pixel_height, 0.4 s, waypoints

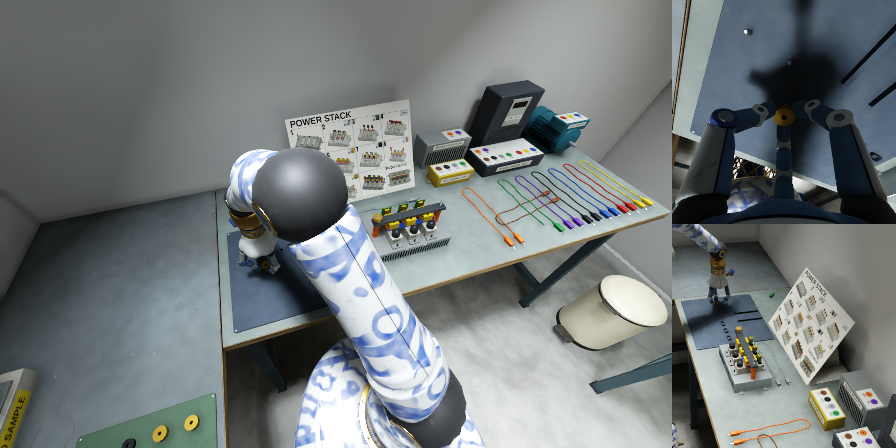R -191 647 413, -1 100 0, 93 1 36, 20, tips 0 -18 146, 16 9 146, -15 8 146. Base. Camera 689, 0 76 65, 100 0 0

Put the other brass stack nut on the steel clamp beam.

R287245095500459500485t500509496i489493494m513494494 B500500500
